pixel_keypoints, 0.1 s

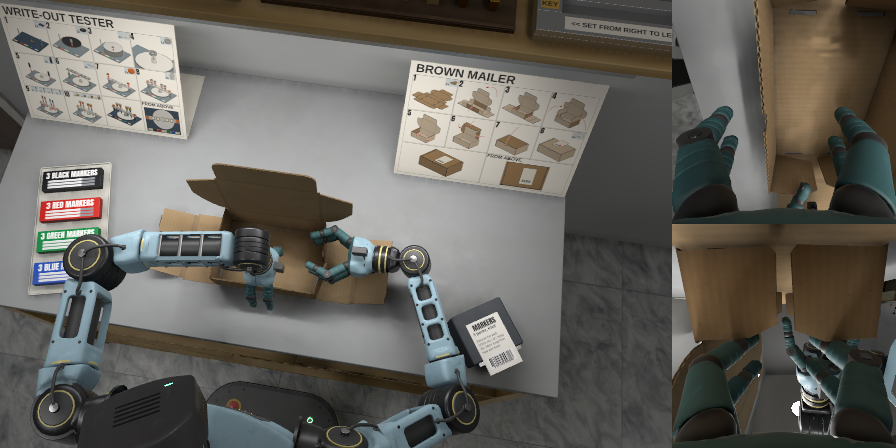R -45 65 1300, -97 -8 23, -16 93 -33, 51, tips 19 -33 131, 19 34 131, -19 34 131, -19 -34 131. L -153 118 1303, 2 33 95, 15 -94 32, 106, tips 18 61 132, 19 -62 131, -19 -62 132, -19 61 132. Base. Camera 2165, -2 -33 -94

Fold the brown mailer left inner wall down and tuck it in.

R531552503481519504475568502t500500500i500506500m500500500r500500500 L398545470407532471409604474t500489499i500511499m500511499r500491498 B500500500
